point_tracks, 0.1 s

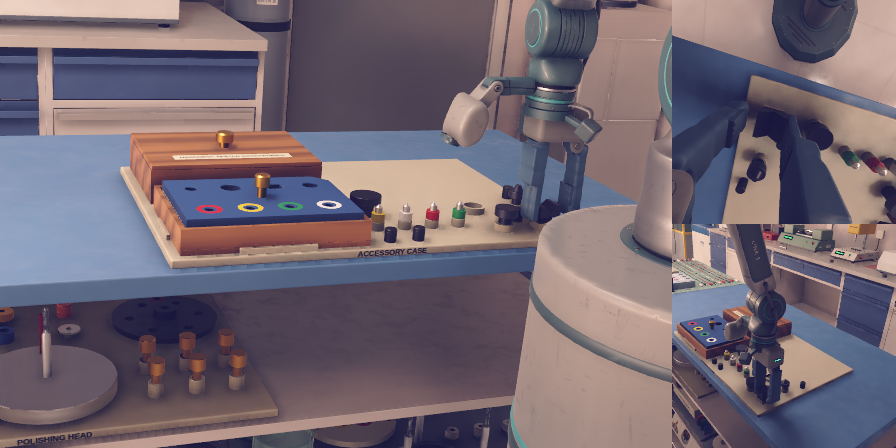R 273 -19 1395, -8 94 32, -94 4 -35, 45. Base. Camera 455, 8 -94 -33
0: (545.3, 124.6, 1.357)
1: (552.5, 208.3, 1.407)
2: (512.0, 209.9, 1.384)
base: (0.000, 0.000, 0.000)

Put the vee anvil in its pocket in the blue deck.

0: (545.4, 124.6, 1.356)
1: (545.4, 208.5, 1.403)
2: (519.4, 209.6, 1.388)
